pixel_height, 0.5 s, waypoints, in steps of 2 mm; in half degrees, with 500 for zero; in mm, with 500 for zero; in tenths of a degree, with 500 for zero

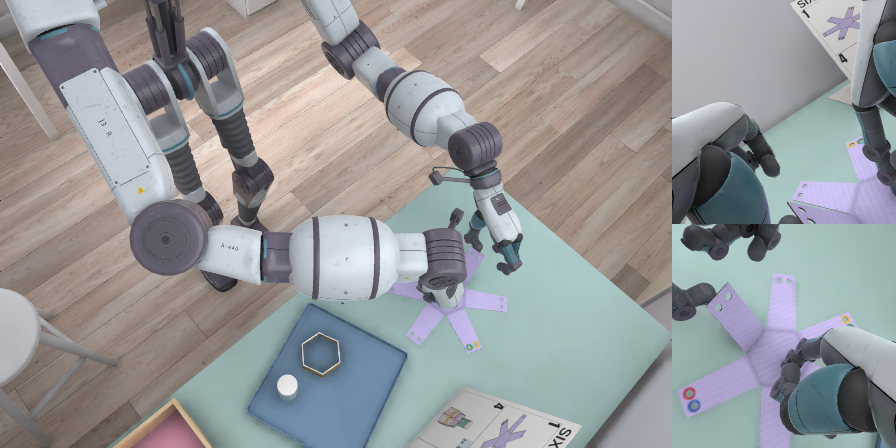R 232 1075 439, -40 83 40, 71 55 -43, 0, tips 44 96 117, 41 135 150, 7 50 80. L 394 1056 486, 9 94 -31, -51 32 80, 29, tips 28 -24 132, 25 -92 135, 9 -54 93. Base. Camera 1932, 5 88 47, 100 -6 0

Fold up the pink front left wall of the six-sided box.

R414281426501499502500t500501500i501504499m500500500 L478276447474498513501t497500502i500500500m500500500 B500500500
